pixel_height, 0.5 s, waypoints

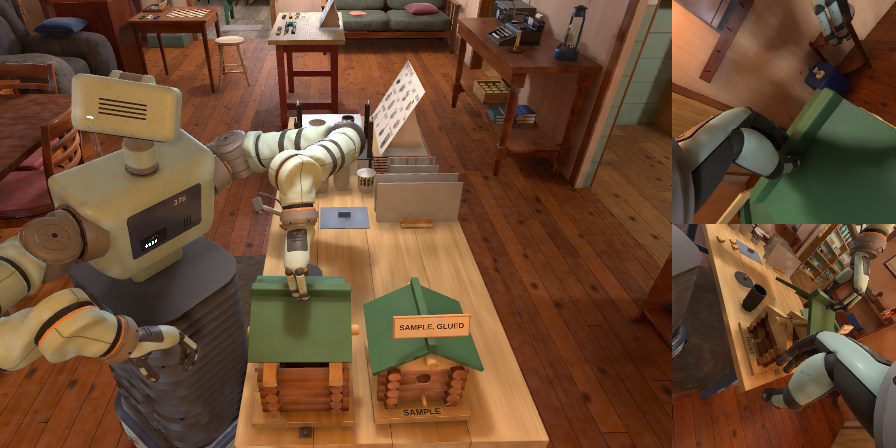R -266 605 459, 0 100 0, 81 0 59, 33, tips 13 17 104, 18 62 105, 3 62 105. L -63 561 593, 11 99 1, -2 0 100, 11, tips 13 -28 104, 17 -51 105, 3 -51 105. Base. Camera 836, 0 58 82, 100 0 0

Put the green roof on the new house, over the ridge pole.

R168367231500500500501t500500500i500499500m500499500 L300313217500500500489t501484494i500511496m500505498 B500500500
